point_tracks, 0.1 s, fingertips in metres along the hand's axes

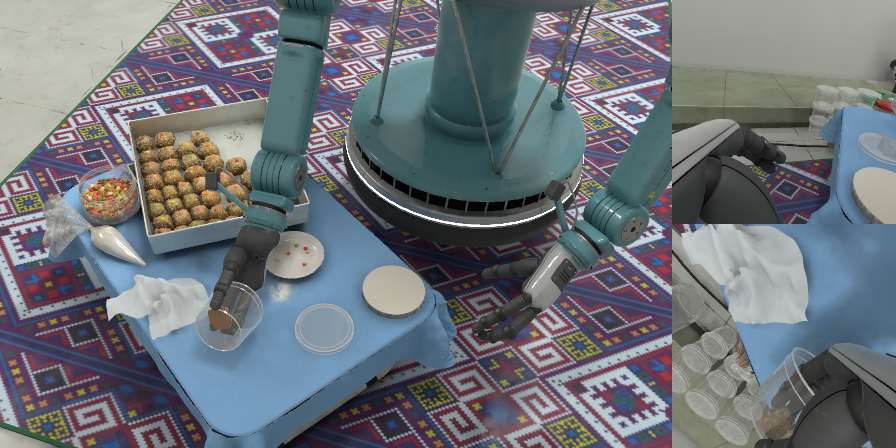R -162 123 949, -31 64 -71, -4 73 68, 30, tips 16 24 124, 22 70 125, 4 70 125. L 225 114 1027, -74 32 59, 24 -69 68, 95, tips 15 8 124, 21 -102 125, 4 -102 126. Camera 851, 2 -70 -72
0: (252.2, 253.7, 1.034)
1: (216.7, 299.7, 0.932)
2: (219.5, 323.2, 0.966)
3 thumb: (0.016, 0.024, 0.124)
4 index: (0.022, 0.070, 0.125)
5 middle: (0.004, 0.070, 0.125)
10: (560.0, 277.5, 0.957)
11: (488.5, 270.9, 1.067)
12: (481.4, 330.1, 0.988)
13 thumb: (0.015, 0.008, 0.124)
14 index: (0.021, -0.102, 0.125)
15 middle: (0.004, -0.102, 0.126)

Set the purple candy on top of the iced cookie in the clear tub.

0: (252.5, 254.2, 1.035)
1: (217.6, 302.5, 0.937)
2: (219.4, 319.5, 0.961)
3 thumb: (0.016, 0.030, 0.123)
4 index: (0.021, 0.067, 0.125)
5 middle: (0.004, 0.066, 0.124)
10: (560.0, 277.5, 0.957)
11: (488.6, 270.9, 1.067)
12: (481.4, 330.0, 0.988)
13 thumb: (0.015, 0.008, 0.125)
14 index: (0.022, -0.102, 0.126)
15 middle: (0.004, -0.101, 0.125)
